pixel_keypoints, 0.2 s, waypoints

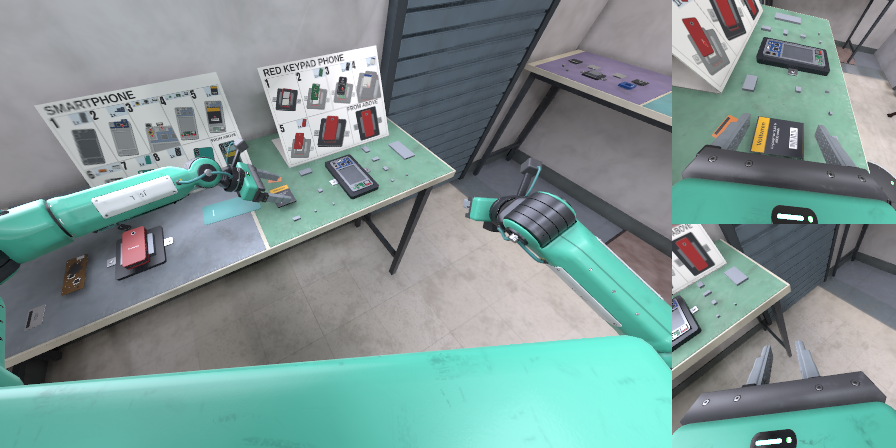R 352 -49 603, 9 -20 98, 99 8 -7, 34. L -166 -107 713, 72 7 69, 46 70 -55, 96. Base. Camera 1385, 0 -61 -79

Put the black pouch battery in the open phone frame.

R667480500627468500650471500 L406441529 B500500500
